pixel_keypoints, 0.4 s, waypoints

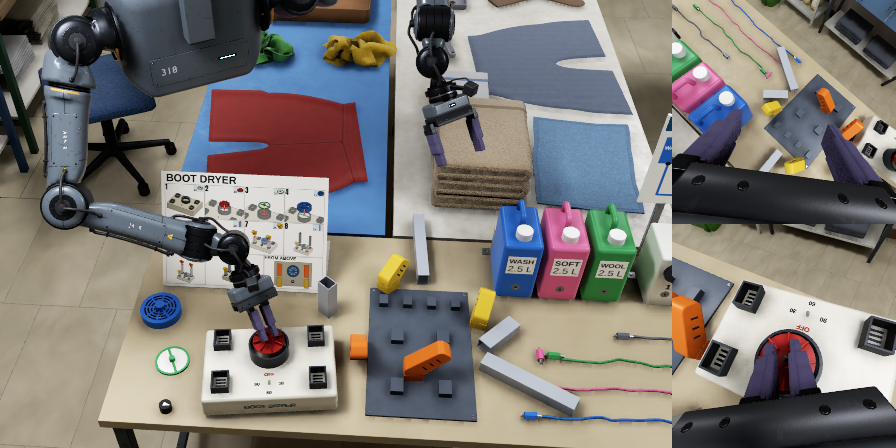R -152 244 1758, 35 93 14, -84 38 -39, 16. L 273 -156 1731, 31 93 17, -86 35 -37, 94. Base. Camera 2383, 0 -72 -69

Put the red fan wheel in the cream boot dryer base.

R413598510435668508428673512 L606315500 B500500500
